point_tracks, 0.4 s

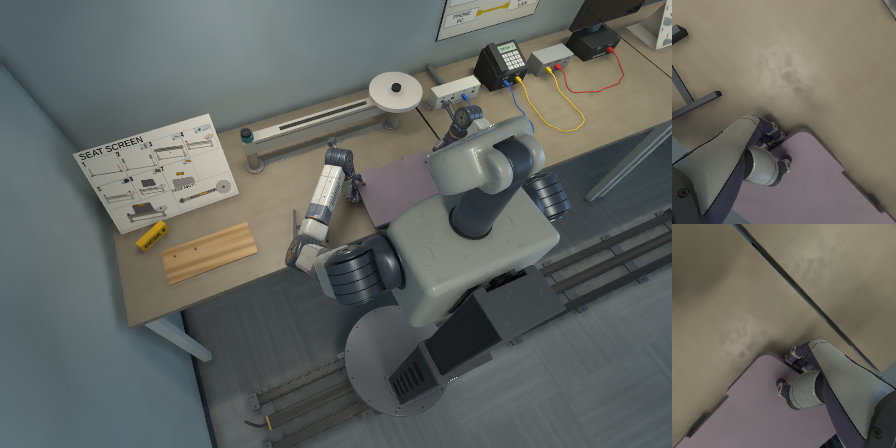R 342 -235 1438, -74 60 31, 50 18 85, 14, tips 16 46 120, 21 76 125, 4 75 125, -12 78 122, -28 85 109. L 98 -142 1383, 77 5 63, 55 -56 -62, 13, tips 16 -46 120, 21 -74 125, 4 -74 125, -13 -78 121, -28 -82 109. Base. Camera 1962, 1 -49 -87
0: (453.4, 138.7, 1.401)
1: (425.3, 158.7, 1.423)
2: (428.0, 161.6, 1.452)
3: (0.016, 0.046, 0.120)
4: (0.021, 0.076, 0.125)
5: (0.004, 0.075, 0.125)
6: (-0.012, 0.078, 0.122)
7: (-0.028, 0.085, 0.109)
10: (336.6, 179.2, 1.307)
11: (365.1, 180.4, 1.373)
12: (359.6, 186.2, 1.394)
13: (0.016, -0.046, 0.120)
14: (0.021, -0.074, 0.125)
15: (0.004, -0.074, 0.125)
16: (-0.013, -0.078, 0.121)
17: (-0.028, -0.082, 0.109)
base: (0.000, 0.000, 0.000)

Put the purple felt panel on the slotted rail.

0: (453.6, 130.2, 1.368)
1: (425.2, 151.3, 1.397)
2: (426.8, 153.0, 1.415)
3: (0.018, 0.061, 0.113)
4: (0.021, 0.064, 0.123)
5: (0.004, 0.066, 0.123)
6: (-0.012, 0.075, 0.121)
7: (-0.028, 0.082, 0.110)
10: (335.4, 170.5, 1.276)
11: (363.2, 173.1, 1.347)
12: (359.8, 176.6, 1.359)
13: (0.018, -0.060, 0.114)
14: (0.021, -0.064, 0.123)
15: (0.004, -0.066, 0.123)
16: (-0.012, -0.074, 0.121)
17: (-0.027, -0.080, 0.109)
base: (0.000, 0.000, -0.001)
